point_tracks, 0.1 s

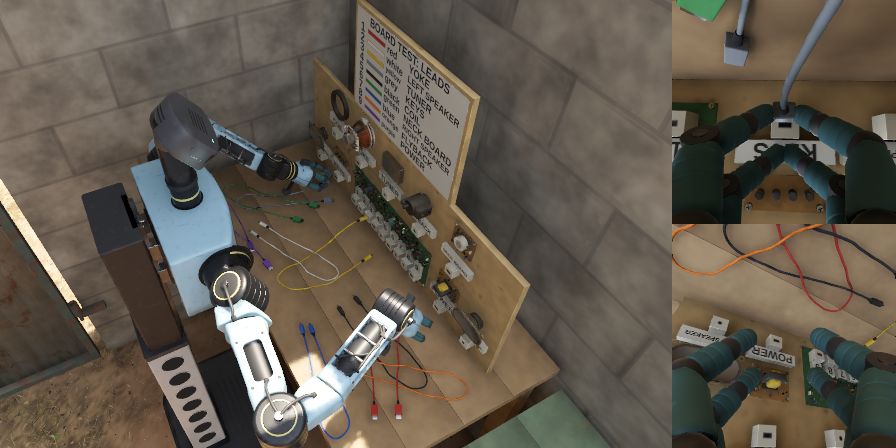R 169 233 1289, 25 28 93, -85 -40 35, 40, tips 18 -28 131, 19 28 131, -19 28 131, -19 -28 131. L -36 -152 1797, 74 10 66, -45 -66 60, 11, tips 18 14 130, 19 -14 131, -19 -5 130, -19 6 130. Base. Camera 1318, 0 -66 -75
0: (399.5, 315.3, 1.178)
1: (418.1, 327.8, 1.279)
2: (395.4, 316.1, 1.300)
3: (0.018, -0.028, 0.131)
4: (0.019, 0.028, 0.131)
5: (-0.019, 0.028, 0.131)
6: (-0.019, -0.028, 0.131)
10: (295.3, 170.9, 1.717)
11: (322.0, 173.9, 1.806)
12: (326.2, 179.7, 1.787)
13: (0.018, 0.014, 0.130)
14: (0.019, -0.014, 0.131)
15: (-0.019, -0.005, 0.130)
16: (-0.019, 0.006, 0.130)
base: (0.000, 0.000, 0.000)

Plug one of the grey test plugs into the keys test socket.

0: (399.4, 315.3, 1.178)
1: (418.2, 327.8, 1.279)
2: (395.3, 316.0, 1.300)
10: (297.3, 168.0, 1.716)
11: (324.9, 172.7, 1.801)
12: (327.5, 176.4, 1.788)
13: (0.018, 0.002, 0.125)
14: (0.019, 0.006, 0.121)
15: (-0.019, 0.011, 0.120)
16: (-0.019, -0.012, 0.121)
